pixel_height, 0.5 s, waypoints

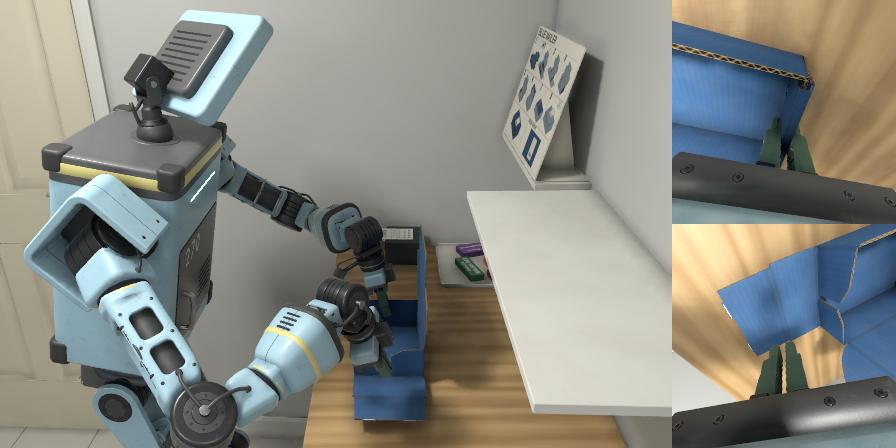R 66 742 972, 37 90 23, 8 -28 96, 6. L 93 818 1306, 25 96 -11, 6 9 99, 9. Base. Camera 865, -2 41 91, 100 4 0

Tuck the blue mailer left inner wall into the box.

R384414053537497507494 L387302048491500501491
